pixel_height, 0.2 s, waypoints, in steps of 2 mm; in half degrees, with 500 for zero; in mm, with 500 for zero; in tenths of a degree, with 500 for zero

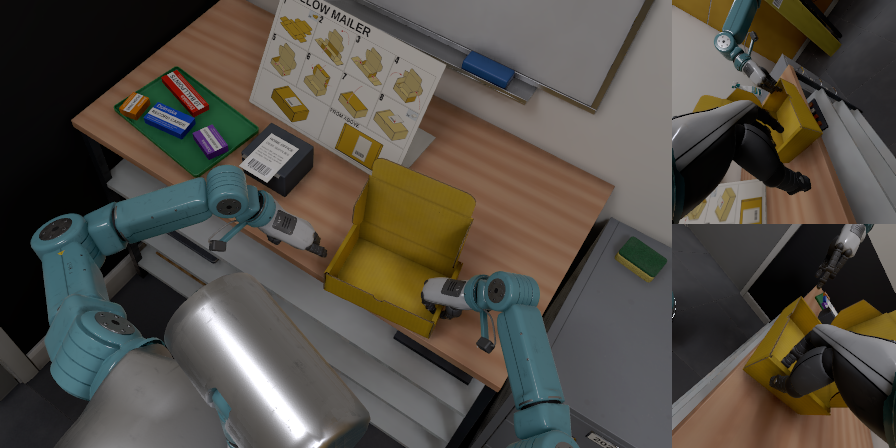R 248 1176 587, 7 99 12, -87 0 50, 0, tips 15 35 124, 16 54 125, 7 45 63. L -21 1106 682, 13 95 29, -95 3 31, 54, tips 15 0 124, 15 -94 125, 7 -44 74. Base. Camera 1991, 4 83 55, 100 -4 0

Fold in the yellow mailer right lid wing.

R426298407500502500501t501508497i502492497m500500500 L284234443497490499499t500500500i500500500m500500500
